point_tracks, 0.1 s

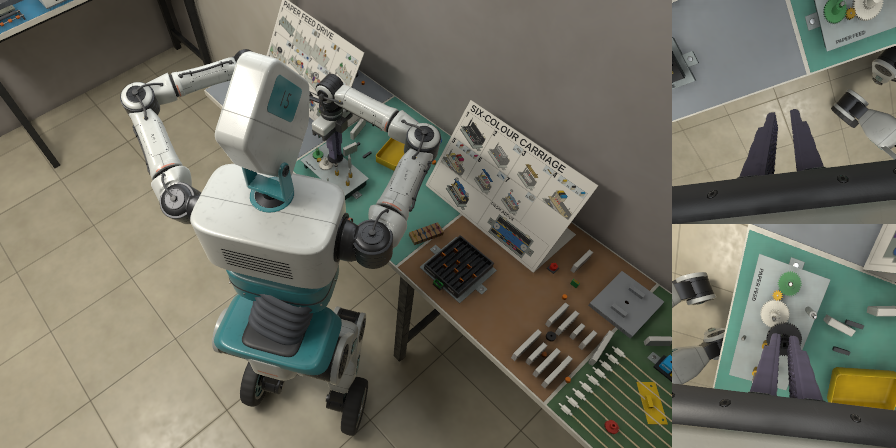R -2 -221 1674, 6 56 82, 64 -65 40, 11. L -229 -291 1691, 5 57 82, 50 70 -52, 19. Base. Camera 2150, -6 -57 -82
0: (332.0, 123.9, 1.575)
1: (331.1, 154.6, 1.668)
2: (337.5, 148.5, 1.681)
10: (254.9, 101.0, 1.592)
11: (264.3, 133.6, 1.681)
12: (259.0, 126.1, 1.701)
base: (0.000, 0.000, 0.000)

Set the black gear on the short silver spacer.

0: (332.1, 125.2, 1.580)
1: (332.3, 154.6, 1.674)
2: (336.5, 150.7, 1.683)
